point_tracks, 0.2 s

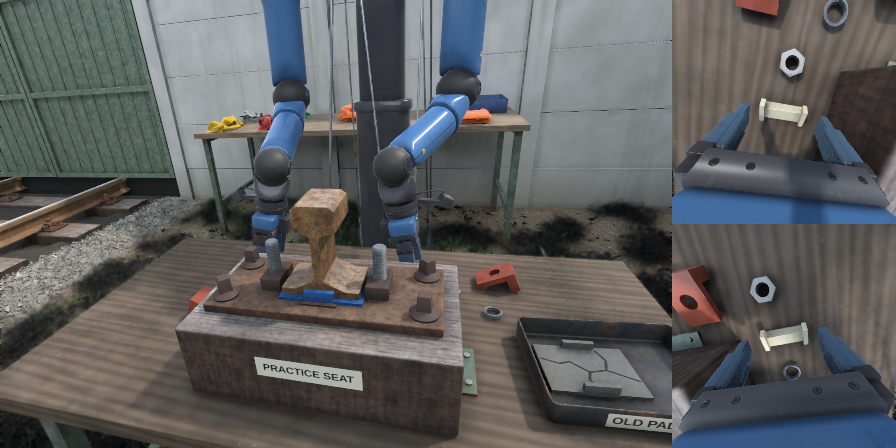R -155 77 888, -10 89 44, 26 -41 88, 92. L 164 90 803, 25 91 35, -25 40 -88, 92. Base. Camera 486, -7 -91 -40
0: (270.3, 209.5, 0.835)
1: (258.7, 267.9, 0.839)
2: (278.4, 244.7, 0.937)
10: (401.6, 213.9, 0.761)
11: (410.1, 279.4, 0.753)
12: (413.8, 252.8, 0.852)
base: (0.000, 0.000, 0.000)

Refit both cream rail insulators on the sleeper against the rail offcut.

0: (270.8, 211.2, 0.837)
1: (259.4, 269.5, 0.841)
2: (278.9, 246.2, 0.939)
10: (401.8, 215.8, 0.763)
11: (410.0, 281.3, 0.755)
12: (413.7, 254.6, 0.854)
